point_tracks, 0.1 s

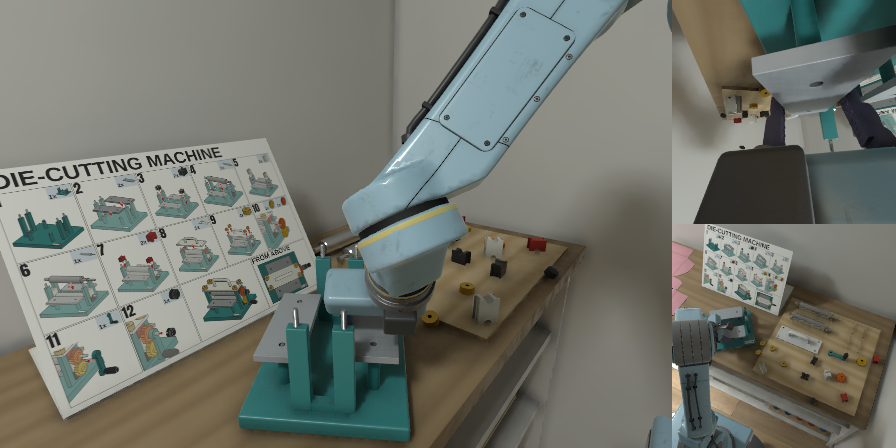R 74 117 459, 10 62 78, -99 0 13, 53. Base. Camera 336, -3 -95 -32
0: (399.3, 266.6, 0.366)
1: (427.0, 320.8, 0.455)
2: (365.7, 318.7, 0.464)
base: (0.000, 0.000, 0.000)

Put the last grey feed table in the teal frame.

0: (399.4, 268.3, 0.367)
1: (424.4, 322.1, 0.456)
2: (368.0, 320.1, 0.464)
